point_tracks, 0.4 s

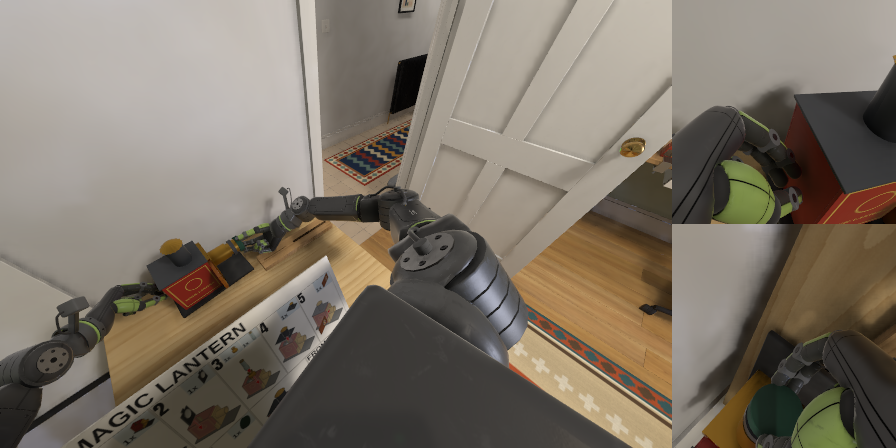R -294 57 699, -86 30 -41, -21 54 82, 42, tips 14 16 124, 24 72 125, 6 73 125, -10 43 56, -22 42 51. L -453 181 575, 51 9 86, 71 51 -48, 4, tips 15 -37 124, 23 -56 125, 6 -57 126, -10 -40 66, -21 -39 60. Base. Head -52 47. Camera 1414, 0 -68 -73
0: (277.9, 229.4, 0.748)
1: (239.3, 236.6, 0.673)
2: (242.0, 245.9, 0.724)
3: (0.014, 0.016, 0.124)
4: (0.024, 0.072, 0.125)
5: (0.006, 0.073, 0.125)
6: (-0.010, 0.043, 0.056)
7: (-0.022, 0.042, 0.051)
10: (91.0, 303.9, 0.472)
11: (160.1, 296.8, 0.569)
12: (156.9, 290.5, 0.581)
13: (0.015, -0.037, 0.124)
14: (0.023, -0.056, 0.125)
15: (0.006, -0.057, 0.126)
16: (-0.010, -0.040, 0.066)
17: (-0.021, -0.039, 0.060)
base: (0.000, 0.000, 0.000)
head: (-0.915, 0.820)

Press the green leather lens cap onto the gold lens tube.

0: (275.3, 230.6, 0.744)
1: (236.7, 239.6, 0.675)
2: (239.0, 246.5, 0.713)
3: (0.020, 0.060, 0.109)
4: (0.021, 0.050, 0.119)
5: (0.006, 0.053, 0.118)
6: (-0.011, 0.043, 0.056)
7: (-0.021, 0.041, 0.051)
10: (92.8, 302.9, 0.473)
11: (161.6, 296.3, 0.570)
12: (158.2, 289.5, 0.582)
14: (0.024, -0.059, 0.127)
15: (0.006, -0.056, 0.126)
17: (-0.021, -0.039, 0.059)
